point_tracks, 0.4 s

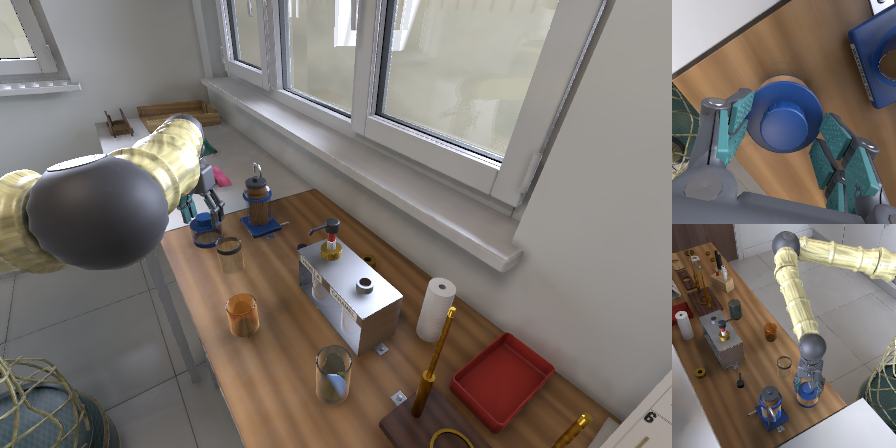R -361 -21 880, -3 83 56, 98 13 -14, 70. Camera 572, 4 -83 -56
0: (193.3, 175.5, 0.812)
1: (187.7, 213.4, 0.886)
2: (218.0, 217.6, 0.874)

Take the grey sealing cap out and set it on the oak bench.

0: (189.0, 149.0, 0.775)
1: (182.1, 190.3, 0.852)
2: (217.6, 195.0, 0.836)
